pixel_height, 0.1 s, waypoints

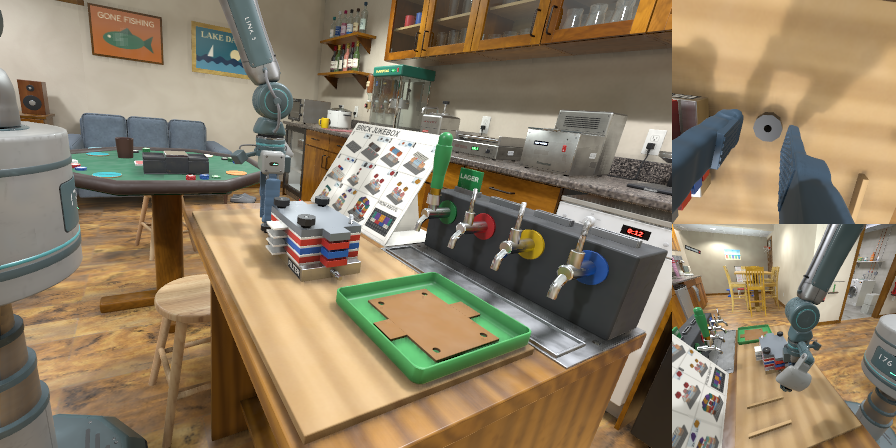R -136 243 793, 0 100 0, -32 0 95, 42. Camera 295, 3 30 95, 99 -10 0

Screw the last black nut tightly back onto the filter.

R266221030500502499500
